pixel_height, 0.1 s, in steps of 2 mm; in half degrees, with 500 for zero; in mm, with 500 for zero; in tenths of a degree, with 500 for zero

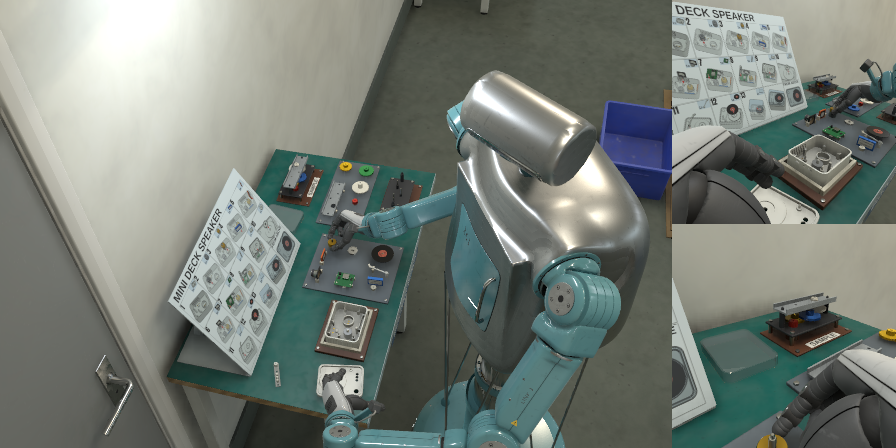R -97 1534 1296, -60 79 -15, -24 0 97, 14, tips 15 26 124, 16 67 126, 6 43 74. L -33 1440 795, 52 67 53, 71 0 -70, 96, tips 15 12 123, 21 -106 124, 4 -106 125. Base. Camera 2367, -4 75 66, 100 6 0

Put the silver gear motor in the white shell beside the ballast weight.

R332240416500500500495t500503500i500495500m500500500 L359389464 B500500500
